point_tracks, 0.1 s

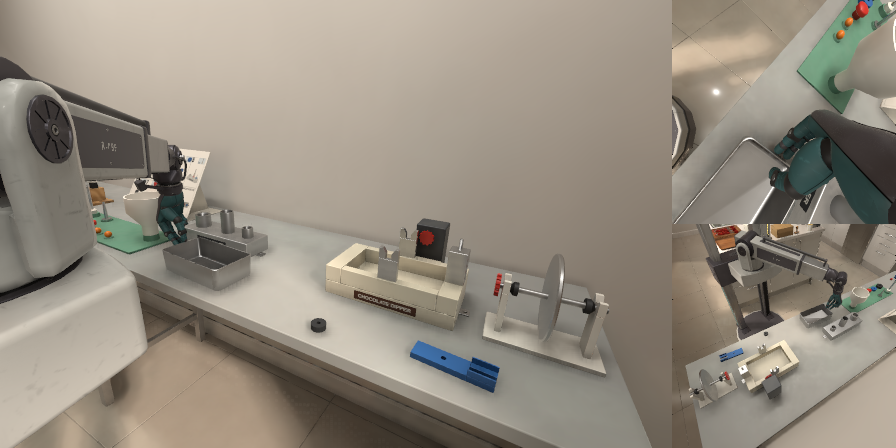R -444 44 913, 48 88 5, -71 35 61, 20, tips 15 29 122, 24 63 123, 6 65 123, -9 31 78, -18 32 71. Base. Camera 416, 3 -95 -31
0: (158.1, 201.5, 0.907)
1: (182.2, 236.3, 0.901)
2: (176.5, 240.7, 0.925)
3: (0.015, 0.029, 0.122)
4: (0.024, 0.063, 0.123)
5: (0.006, 0.065, 0.123)
6: (-0.009, 0.031, 0.078)
7: (-0.018, 0.032, 0.071)
base: (0.000, 0.000, 0.000)

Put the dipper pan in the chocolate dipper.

0: (159.1, 206.2, 0.912)
1: (182.5, 241.2, 0.908)
2: (177.7, 244.9, 0.929)
3: (0.015, 0.033, 0.121)
4: (0.024, 0.061, 0.122)
5: (0.006, 0.062, 0.123)
